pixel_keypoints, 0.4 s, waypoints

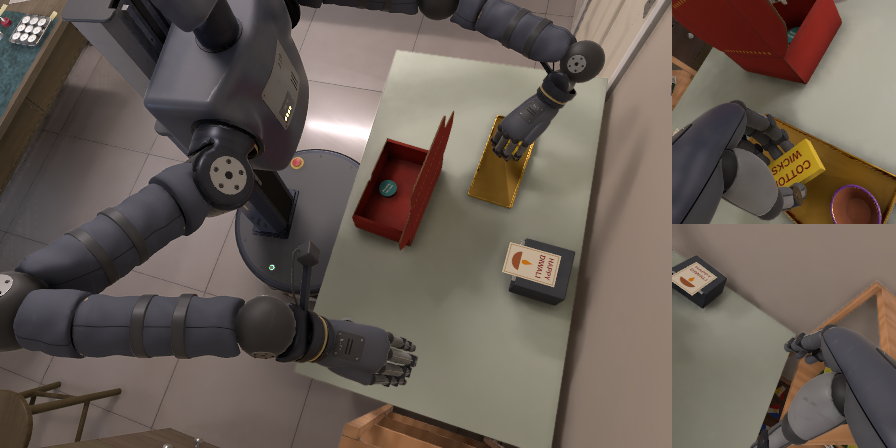R 56 181 704, 19 26 95, 95 21 -25, 96, tips 15 -12 123, 21 106 124, 4 106 125, -13 107 122, -28 104 102. L 382 -180 1008, 15 35 92, 83 -55 8, 33, tips 15 -20 124, 22 -68 125, 4 -68 125, -13 -67 122, -27 -64 110. Base. Camera 989, -16 -34 -93

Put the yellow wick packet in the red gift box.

R524670500 L670246377663299393654320388t499486497i500508498m500503499r500502500l499500500 B500500500
